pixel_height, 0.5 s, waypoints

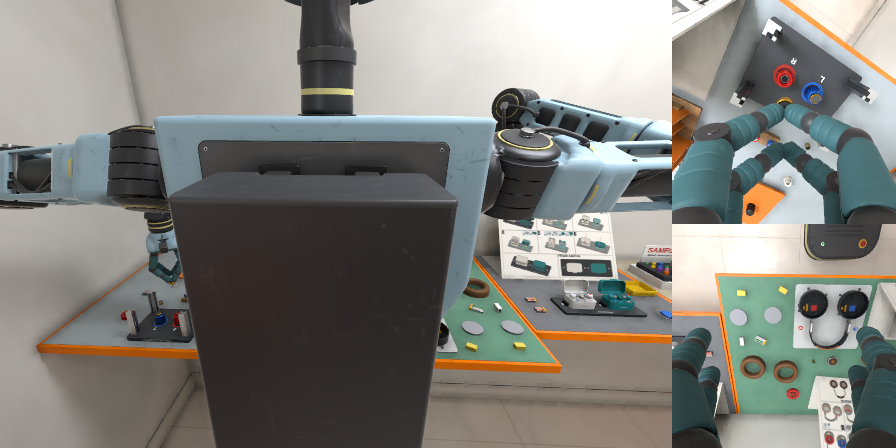R 357 211 653, 0 100 0, -100 0 3, 112, tips 19 -66 131, 19 66 131, -19 66 131, -19 -66 131. L -458 429 754, 0 100 -1, -89 0 -46, 0, tips 19 8 130, 19 -7 130, -19 -6 130, -19 5 130. Base. Camera 590, 0 35 94, 100 0 0

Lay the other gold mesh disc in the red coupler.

R495211380i500500500 L176301071501501500500t500489495i500517491m500517491r500483491 B500500500
